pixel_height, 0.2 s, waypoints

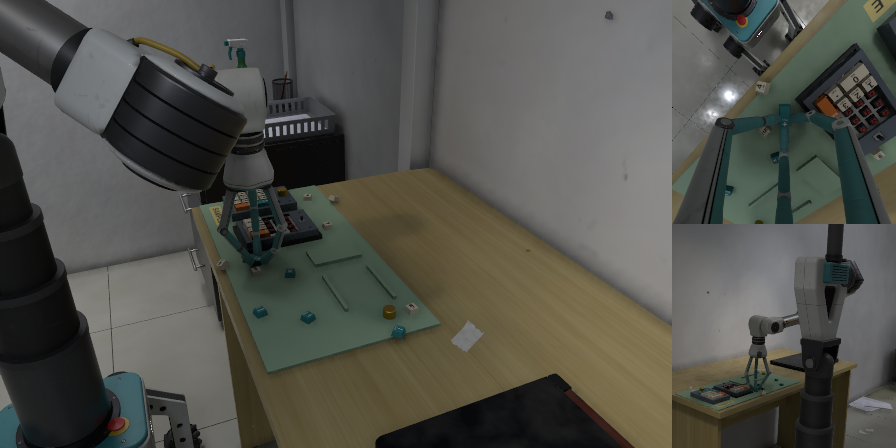R -150 507 839, 0 100 0, 80 0 61, 14, tips 0 -13 199, 13 8 200, -11 7 200. Base. Camera 528, -1 47 88, 100 2 0

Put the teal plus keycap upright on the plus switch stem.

R256254022500500500486t500504498i493495497m504498498 B500500500
